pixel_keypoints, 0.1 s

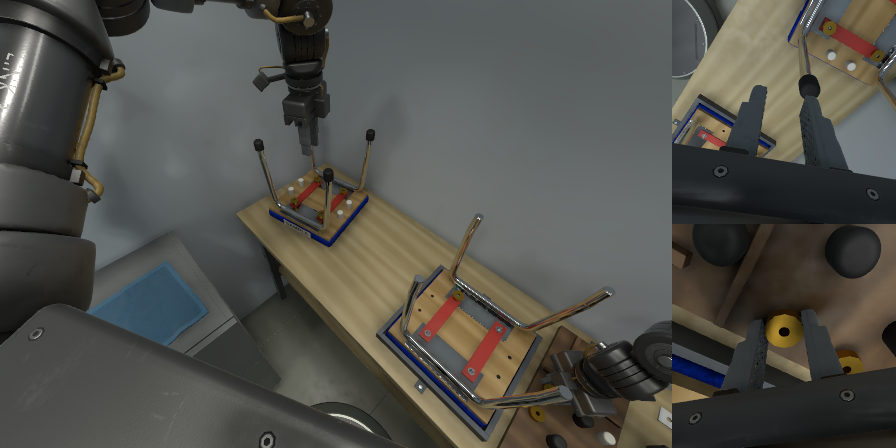R 499 386 619, 0 65 76, -3 76 -65, 29. L -58 -177 601, 1 65 76, 34 -72 61, 29. Base. Camera 753, 0 -65 -76

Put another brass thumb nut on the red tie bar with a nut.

R753730489711730487720762494 L468299500 B500500500
